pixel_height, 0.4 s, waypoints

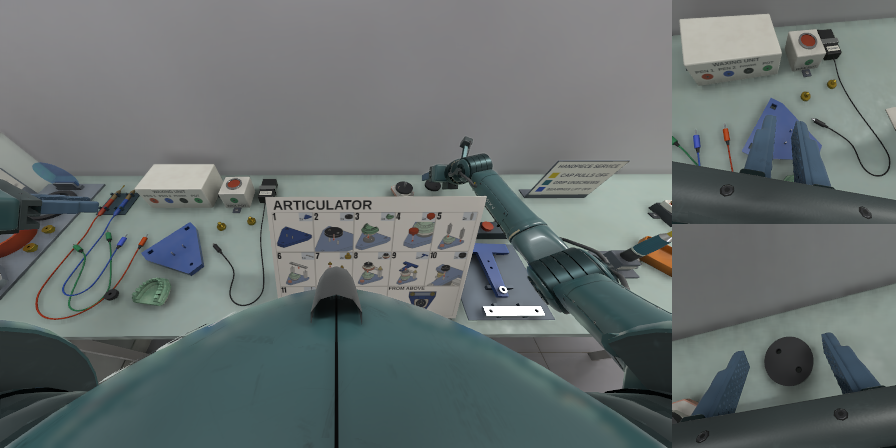R 341 501 589, 1 73 68, 100 1 -3, 72. L -474 310 288, 29 71 64, 91 0 -42, 17. Base. Head 0 52. Camera 543, 0 79 61, 100 0 0

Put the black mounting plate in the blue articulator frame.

R433181019500500500500 L083204232 B500500500
